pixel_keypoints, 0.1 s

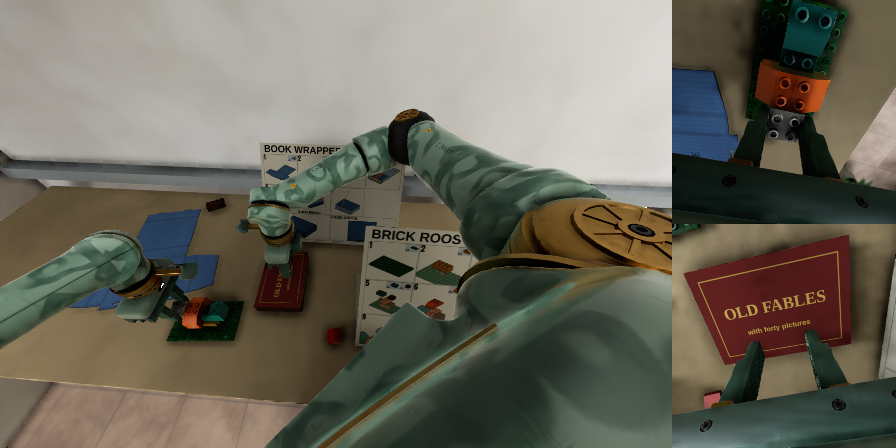R -125 107 585, 0 67 74, 0 -74 67, 42. L -357 189 505, -1 66 75, 1 75 -66, 30. Base. Head -41 49. Camera 593, 0 -66 -75

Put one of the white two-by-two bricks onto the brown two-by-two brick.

R443517500 L309588509341630527345617488 B500500500
